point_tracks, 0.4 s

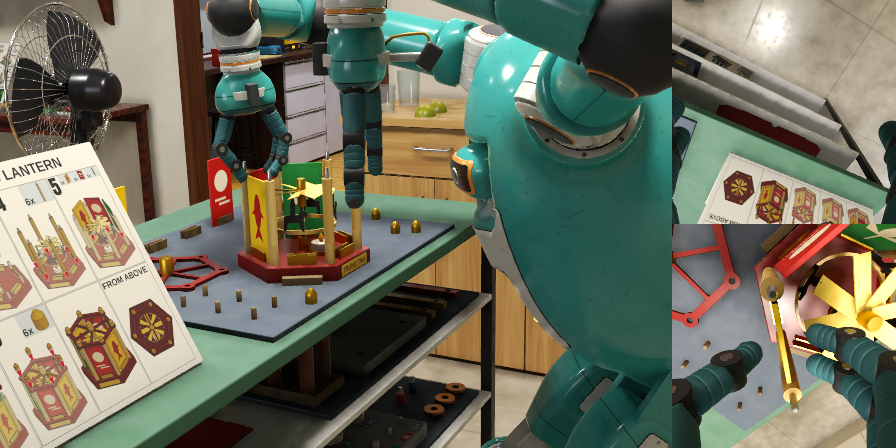R -121 -83 1386, 11 95 30, 91 -22 36, 30, tips 0 -24 146, 12 23 147, -12 23 147. L 24 -48 921, 4 97 25, -9 25 -96, 126, tips 0 75 145, 12 -74 147, -12 -74 147. Base. Camera 445, -4 -97 -26
0: (243.3, 88.6, 1.350)
1: (239.3, 170.9, 1.377)
2: (270.1, 164.2, 1.395)
3: (0.000, -0.024, 0.146)
4: (0.012, 0.023, 0.147)
5: (-0.012, 0.023, 0.147)
10: (355.2, 53.4, 0.891)
11: (353.6, 191.0, 0.851)
12: (363.5, 161.2, 0.992)
13: (0.000, 0.075, 0.145)
14: (0.012, -0.074, 0.147)
15: (-0.012, -0.074, 0.147)
base: (0.000, 0.000, 0.000)

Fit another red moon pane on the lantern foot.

0: (225.4, 58.2, 1.386)
1: (221.0, 138.7, 1.416)
2: (252.6, 133.7, 1.426)
10: (355.3, 53.6, 0.891)
11: (353.7, 191.2, 0.851)
12: (363.6, 161.4, 0.992)
